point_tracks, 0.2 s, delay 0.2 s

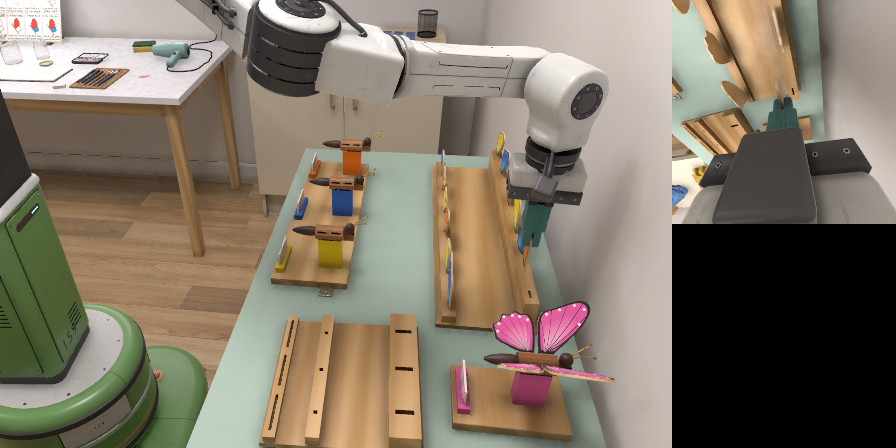R 288 16 825, 0 81 58, 98 11 -16, 2. Base. Camera 638, -2 -83 -56
0: (547.9, 163.0, 0.755)
1: (522.2, 233.1, 0.827)
2: (537.4, 234.8, 0.823)
base: (0.000, 0.000, 0.000)

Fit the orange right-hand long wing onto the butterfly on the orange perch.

0: (513.7, 142.3, 0.788)
1: (484.7, 202.9, 0.874)
2: (497.2, 207.2, 0.869)
